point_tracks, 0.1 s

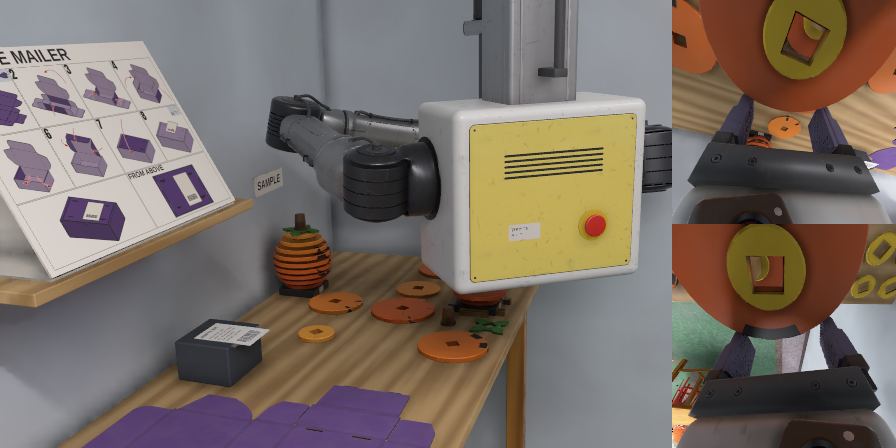R 367 -10 1649, 6 97 25, 19 -25 95, 81. L 227 -10 1676, 4 97 25, -18 25 -95, 69. Base. Camera 592, -5 -97 -24
0: (505.0, 163.5, 1.620)
1: (505.9, 224.4, 1.601)
2: (504.8, 212.8, 1.697)
10: (438.7, 164.3, 1.646)
11: (437.8, 223.6, 1.634)
12: (439.9, 213.5, 1.719)
base: (0.000, 0.000, 0.000)

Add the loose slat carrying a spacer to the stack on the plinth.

0: (508.7, 166.2, 1.587)
1: (509.1, 228.4, 1.568)
2: (507.6, 216.6, 1.664)
10: (443.6, 166.9, 1.612)
11: (443.5, 227.4, 1.599)
12: (445.5, 217.3, 1.683)
